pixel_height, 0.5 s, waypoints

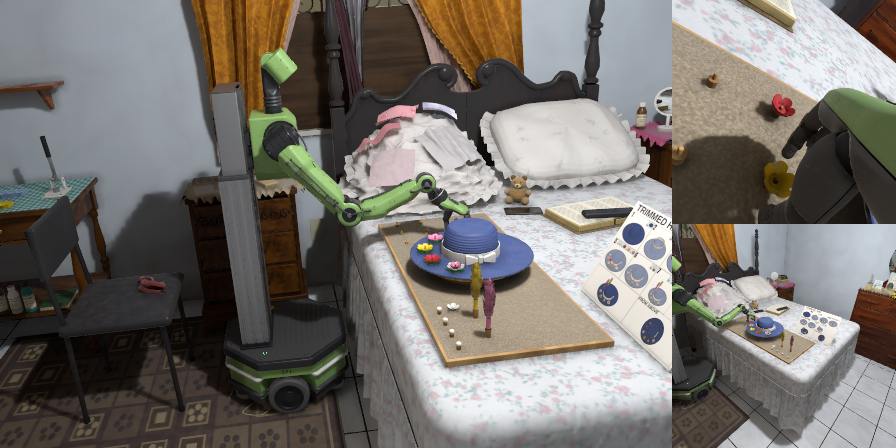R 382 826 1980, 5 100 -4, 99 -5 -15, 32, tips 15 14 124, 15 79 126, 7 43 74, -10 40 66. Base. Camera 872, -3 36 93, 100 7 0

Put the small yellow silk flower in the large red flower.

R458231046500500499479t500511500i500488499m500500499r500500500 B500500500
